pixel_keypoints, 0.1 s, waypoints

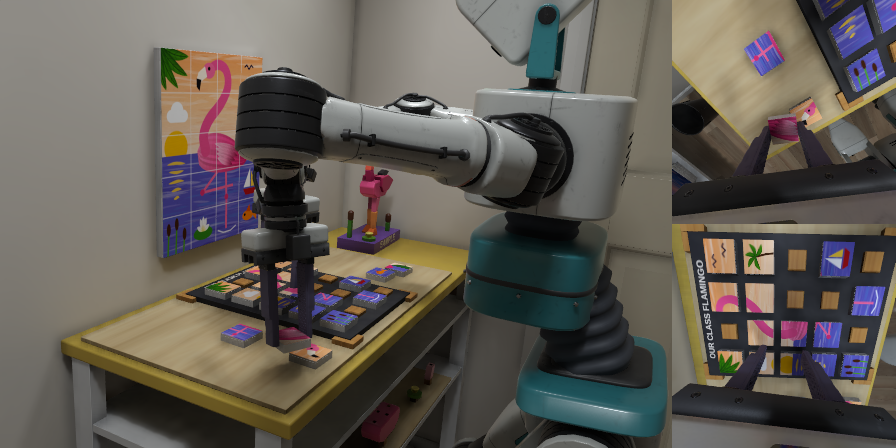R -108 103 1169, -8 97 22, 82 19 -55, 64. L -72 170 923, 2 99 12, 81 -9 59, 48. Base. Camera 455, 6 -97 -24

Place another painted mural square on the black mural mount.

R451478530432557530462572525 L457532540476641527438645549 B499500500
